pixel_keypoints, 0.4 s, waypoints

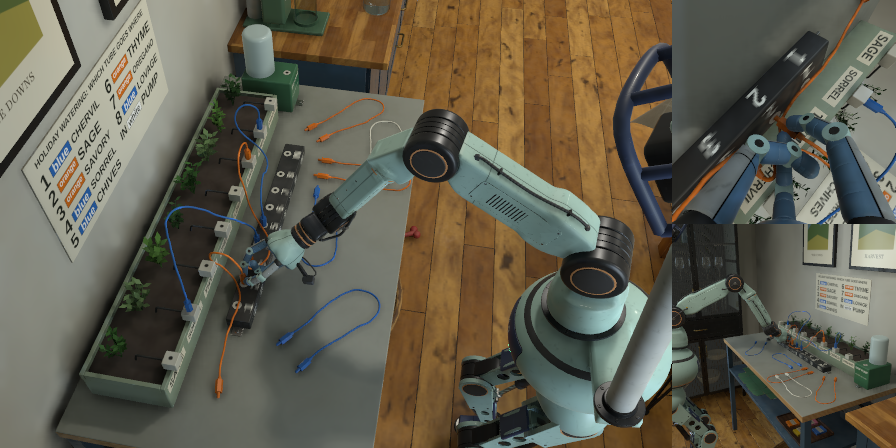R -202 121 1452, -79 58 20, -49 -39 -78, 18, tips 0 27 105, 12 5 145, -10 6 145. Base. Camera 2072, 1 -64 -77

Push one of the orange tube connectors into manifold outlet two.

R452532500416579496409575504t500500500i486496493m513495492
